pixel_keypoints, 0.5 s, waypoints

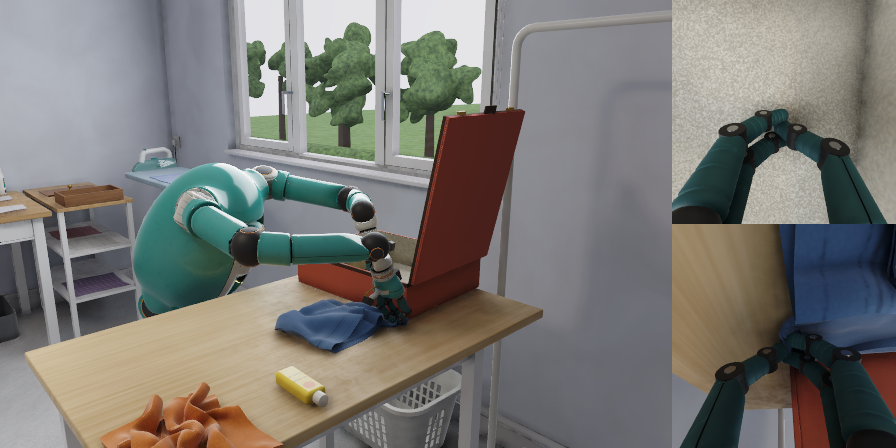R 165 247 1460, 31 82 49, -66 -18 73, 0, tips 0 -4 144, 12 11 145, -12 6 147. L 142 189 1670, 26 96 -1, -71 19 -67, 0, tips 0 -2 141, 12 -3 146, -12 7 141. Base. Camera 624, -1 -97 -25

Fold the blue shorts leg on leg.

R550587500564641500559637500t500524485i500484492m500477488 L536526496540587489552580504t500532503i500475502m500469507 B500500500
